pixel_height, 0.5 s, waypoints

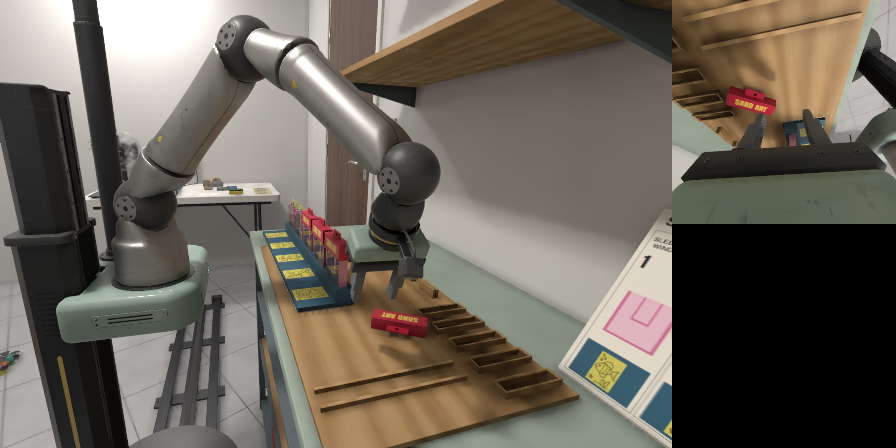R 70 249 512, -9 91 39, -97 0 -22, 53. Base. Camera 364, 1 26 97, 100 -3 0

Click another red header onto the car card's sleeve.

R396306073546556498500
